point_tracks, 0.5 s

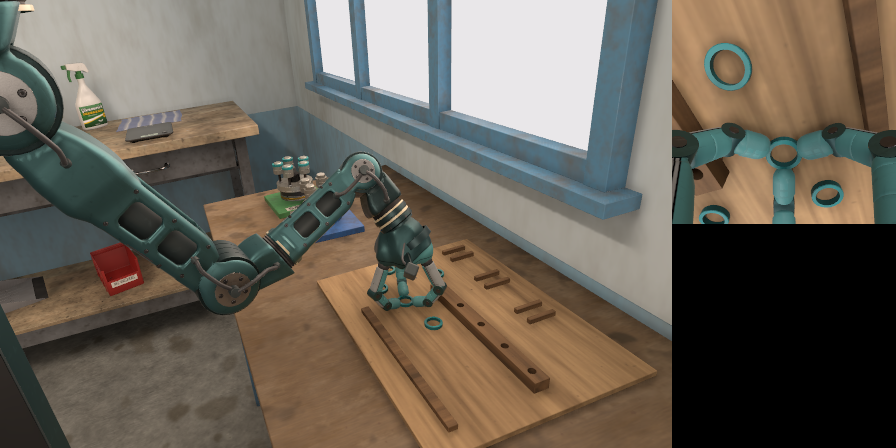R 122 138 826, 10 90 43, -87 -13 48, 25, tips 0 -22 137, 18 10 137, -17 10 137. Base. Camera 498, -10 -90 -43
0: (401.7, 241.5, 0.774)
1: (416.7, 304.6, 0.815)
2: (392.6, 299.1, 0.837)
3: (0.000, -0.022, 0.137)
4: (0.018, 0.010, 0.137)
5: (-0.017, 0.010, 0.137)
base: (0.000, 0.000, 0.000)

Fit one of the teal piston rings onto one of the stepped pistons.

0: (401.5, 237.4, 0.772)
1: (412.0, 299.8, 0.817)
2: (396.5, 296.3, 0.831)
3: (0.000, -0.017, 0.134)
4: (0.011, 0.007, 0.133)
5: (-0.012, 0.007, 0.133)
